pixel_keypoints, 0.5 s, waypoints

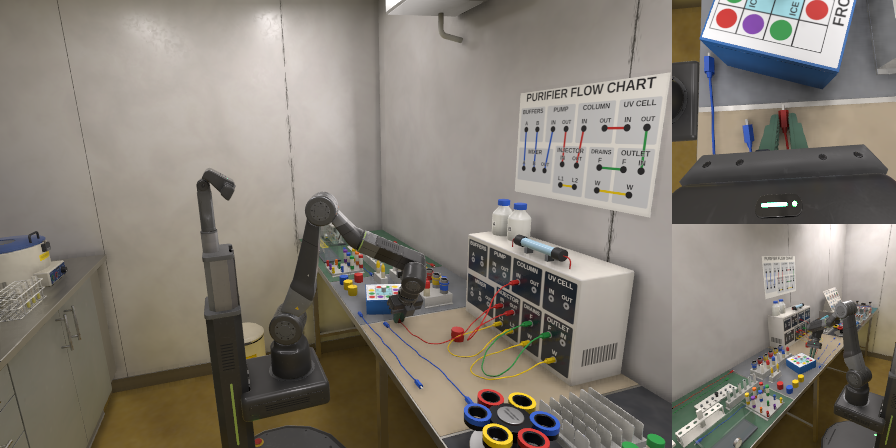R 225 339 1417, -11 74 67, 96 -10 28, 13. Base. Camera 683, -4 -97 -23

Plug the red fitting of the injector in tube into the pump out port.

R569596495558627496564626494 B500500500
